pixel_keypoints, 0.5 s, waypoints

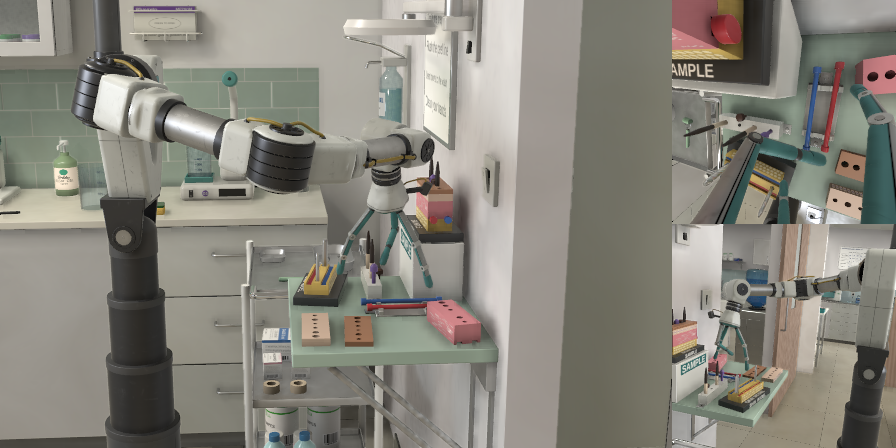R 119 85 1900, 9 86 50, -36 50 -79, 171, tips 0 53 154, 97 56 194, -97 55 193. Base. Camera 611, 0 -97 -23

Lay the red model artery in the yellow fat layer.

R573509484563535490573621492t500500500i500500500m500500500 B500500500
